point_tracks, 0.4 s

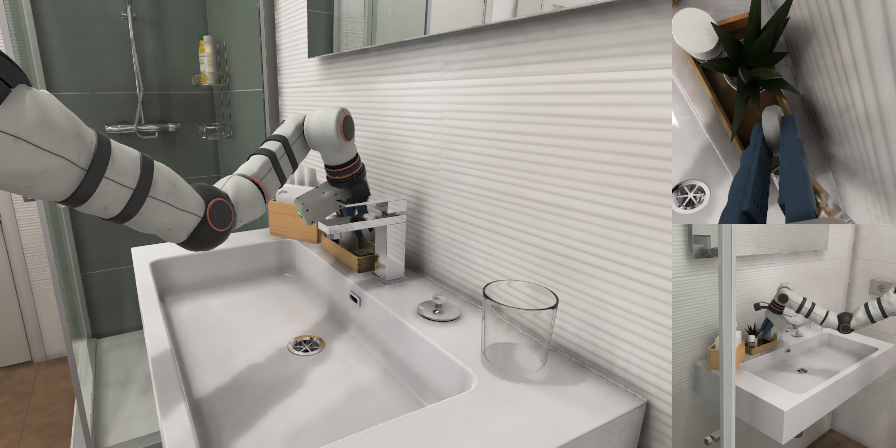R 53 4 844, 30 76 58, 85 -49 21, 12. Camera 1170, -1 -96 -28
0: (345.2, 173.1, 0.774)
1: (355.9, 229.4, 0.841)
2: (370.1, 221.1, 0.847)

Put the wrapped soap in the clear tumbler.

0: (344.5, 154.0, 0.753)
1: (356.7, 212.7, 0.820)
2: (369.1, 205.6, 0.826)
